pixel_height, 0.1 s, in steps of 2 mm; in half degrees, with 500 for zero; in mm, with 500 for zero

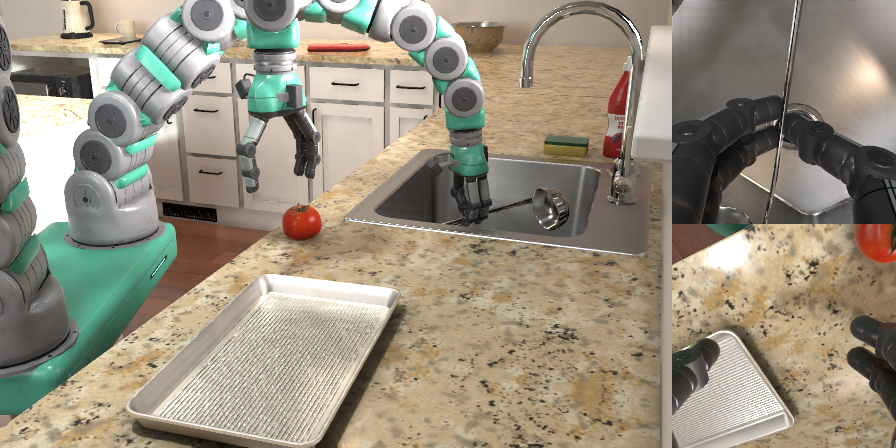R -87 303 1052, 0 100 -1, 67 1 74, 86, tips 0 -52 146, 12 51 147, -12 51 147. L 247 479 1352, 10 99 5, -38 -1 92, 0, tips 0 6 143, 12 -7 145, -12 -8 147. Camera 1360, -1 34 94, 100 2 0

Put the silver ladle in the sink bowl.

R290170522502500499501t500500500i500500500m500500500 L468240416500500499500t500477486i500523487m500524486
